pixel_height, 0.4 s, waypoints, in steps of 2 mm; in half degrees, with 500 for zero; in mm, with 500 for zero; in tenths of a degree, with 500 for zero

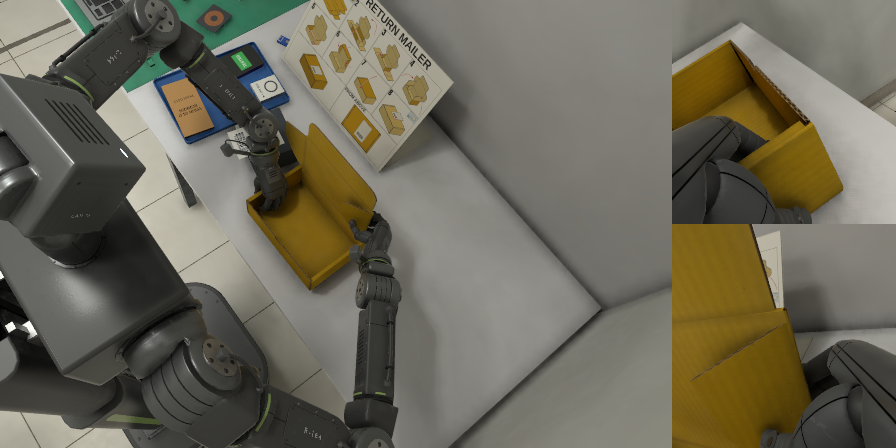R 155 1040 419, -53 56 64, 76 -1 64, 11, tips 12 30 103, 17 53 105, 4 53 104, -11 53 102, -23 53 92. L -52 1161 503, -21 97 -14, -56 -1 83, 9, tips 13 -27 105, 20 -49 105, 4 -48 104, -11 -47 102, -24 -48 92. Base. Camera 1934, 10 93 36, 99 -11 0

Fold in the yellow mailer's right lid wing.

R371242447500500500525t500487501i500511500m500509501r500507500l500510500 L256199407509495486514t500505499i498491501m500492501r500490500l500489500 B500500500
